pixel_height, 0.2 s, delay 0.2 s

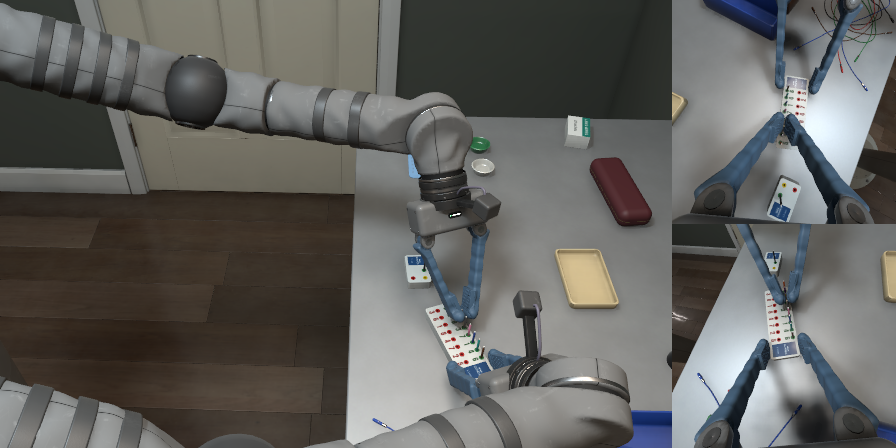R 177 757 495, -20 74 64, 95 0 31, 44. L 166 740 579, 17 83 -53, -95 0 -30, 1. Camera 779, -1 70 71, 100 1 0

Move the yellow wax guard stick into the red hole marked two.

R475372015499500500490 L463304049500500500499
